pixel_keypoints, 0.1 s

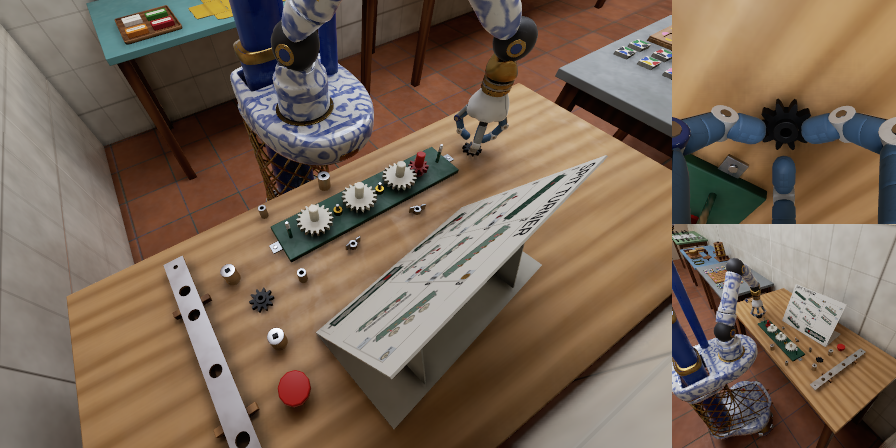R 348 -203 803, 5 57 82, 63 62 -47, 30, tips 0 -23 132, 20 11 132, -19 11 132. Base. Camera 1423, -5 -57 -82

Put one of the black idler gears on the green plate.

R652319502t500500500i500500500m500500500 B500500500
